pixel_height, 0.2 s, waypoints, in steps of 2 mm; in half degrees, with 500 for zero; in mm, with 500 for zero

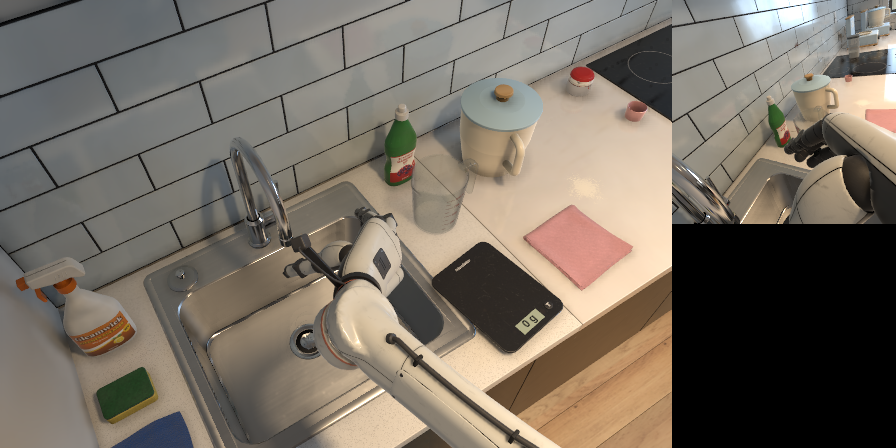R -56 749 555, -52 65 56, 74 1 67, 136, tips 21 -16 175, 30 149 177, 6 149 178, -18 150 173, -40 147 146. Camera 1895, -5 78 62, 100 6 0

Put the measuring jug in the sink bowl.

R350231571498519499500t500500500i500500500m500500500r500500500l500500500
